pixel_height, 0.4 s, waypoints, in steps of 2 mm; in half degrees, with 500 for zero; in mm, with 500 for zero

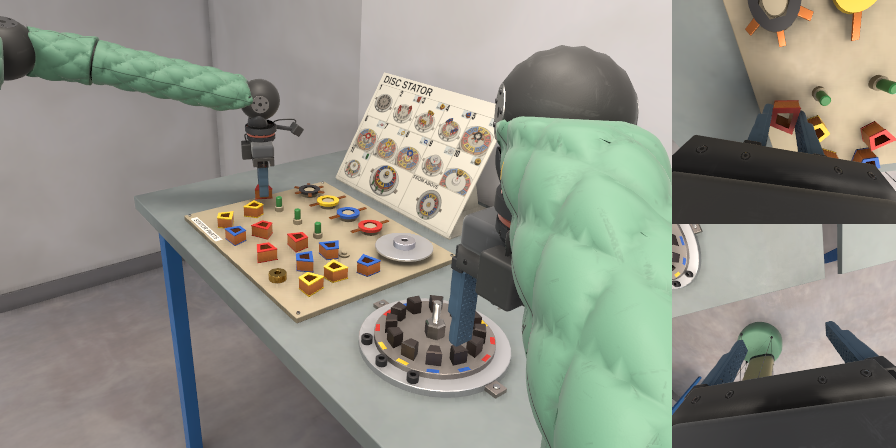R 150 313 383, 0 100 0, 57 0 -82, 110. L -161 536 1285, 0 100 0, 19 0 -98, 31. Camera 1437, 1 44 90, 100 -2 0

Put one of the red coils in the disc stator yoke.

R514366562500500500500 L271180467500491500469
